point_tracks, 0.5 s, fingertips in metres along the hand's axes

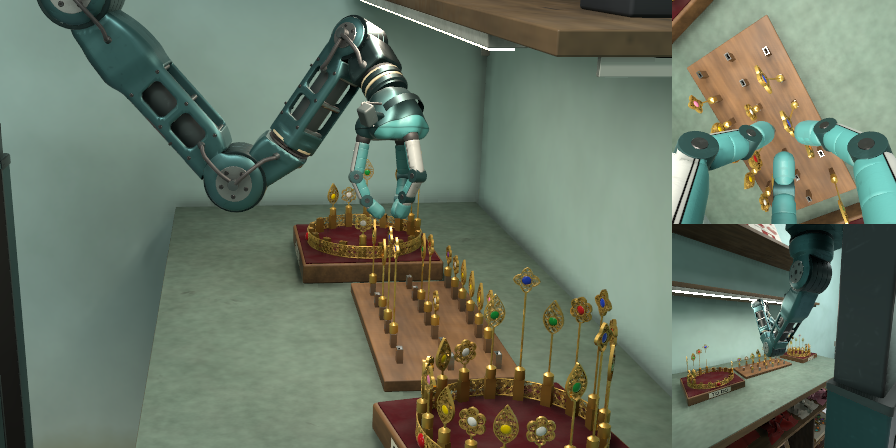R 77 -23 1285, 1 100 4, -59 -3 80, 20, tips 0 -18 153, 16 9 152, -16 9 153. Base. Camera 534, 1 -96 -28
0: (390.9, 117.9, 1.280)
1: (401.3, 206.4, 1.269)
2: (382.3, 206.1, 1.301)
3 thumb: (0.000, -0.018, 0.153)
4 index: (0.016, 0.009, 0.152)
5 middle: (-0.016, 0.009, 0.153)
base: (0.000, 0.000, 0.000)

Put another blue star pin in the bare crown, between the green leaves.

0: (392.2, 118.6, 1.275)
1: (402.8, 207.4, 1.262)
2: (383.7, 207.4, 1.294)
4 index: (0.017, 0.010, 0.153)
